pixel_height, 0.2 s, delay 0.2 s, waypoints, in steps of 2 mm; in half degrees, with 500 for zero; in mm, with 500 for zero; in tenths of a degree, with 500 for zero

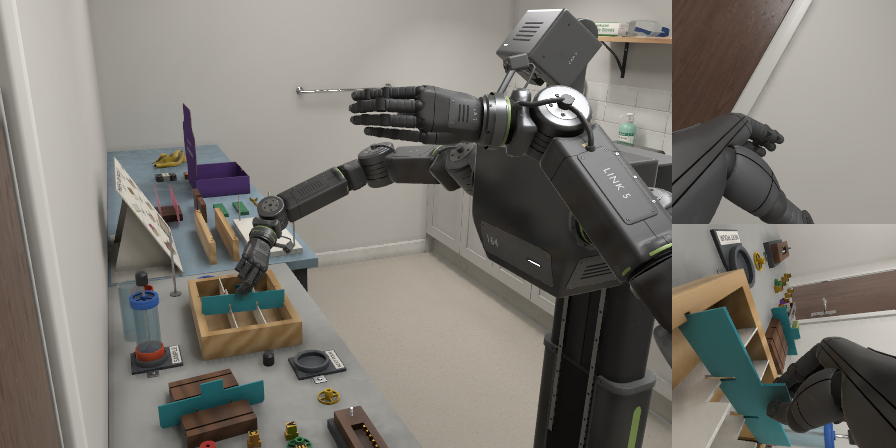R -212 571 1242, -55 78 -28, 29 -14 -95, 1, tips 13 31 104, 20 43 106, 5 45 105, -8 34 53, -18 33 48. L 56 101 741, -80 15 58, 60 30 74, 81, tips 13 10 103, 18 -89 104, 3 -89 105, -11 -90 102, -24 -88 86. Base. Camera 1535, 0 32 95, 100 0 0

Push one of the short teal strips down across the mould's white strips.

R241291479502500495499t500502500i500499500m500500500r500500501l500500500 L382108717500500500500 B500500500
